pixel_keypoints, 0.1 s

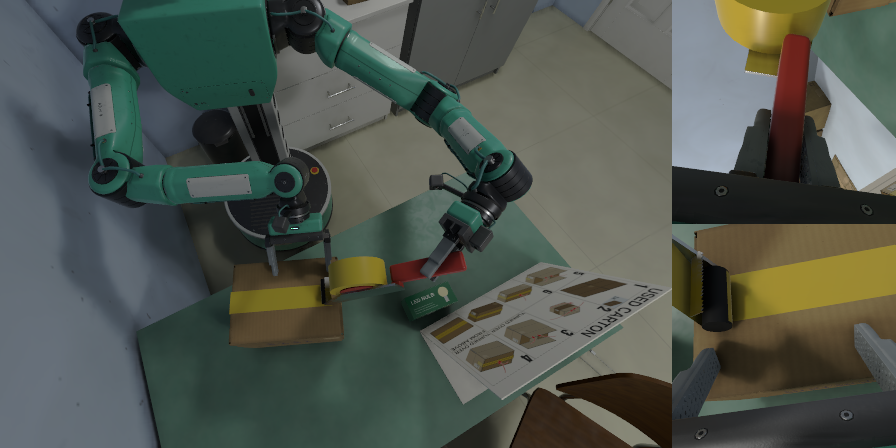R -78 98 688, 7 92 38, -100 8 -1, 110. L 168 85 537, -59 81 4, 50 32 81, 22. Base. Camera 1658, -3 -41 -91

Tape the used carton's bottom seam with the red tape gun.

R458495511494562513436569512 L640490505601573493598570526 B500500500
